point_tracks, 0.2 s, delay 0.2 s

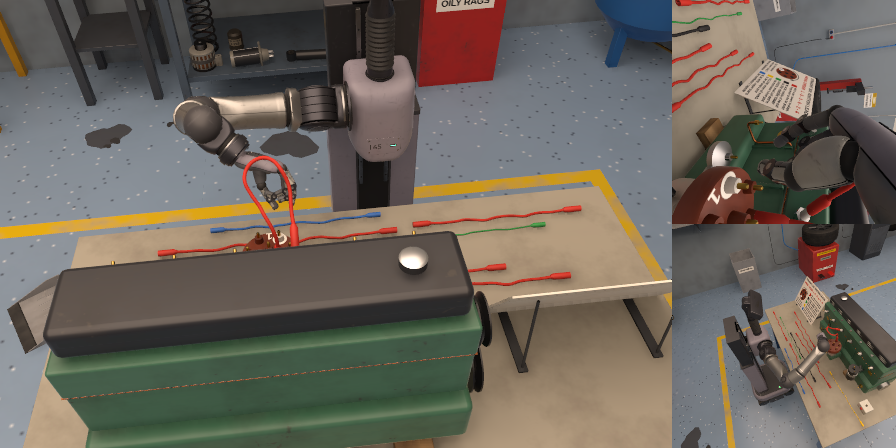R -111 -40 1158, 21 94 28, 98 -20 -9, 0, tips 17 32 105, 17 64 105, 4 26 75, -10 50 88. Base. Camera 1102, -4 -69 -72
0: (261.6, 141.2, 1.125)
1: (272.0, 203.2, 1.159)
2: (282.2, 201.2, 1.157)
3: (0.017, 0.032, 0.105)
4: (0.017, 0.064, 0.105)
5: (0.004, 0.026, 0.075)
6: (-0.010, 0.050, 0.088)
base: (0.000, 0.000, 0.000)

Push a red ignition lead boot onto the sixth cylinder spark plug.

0: (263.1, 140.7, 1.124)
1: (273.4, 202.7, 1.159)
2: (283.5, 200.6, 1.157)
3: (0.017, 0.032, 0.104)
4: (0.018, 0.064, 0.105)
5: (0.004, 0.027, 0.069)
6: (-0.010, 0.053, 0.093)
base: (-0.025, 0.085, 0.000)
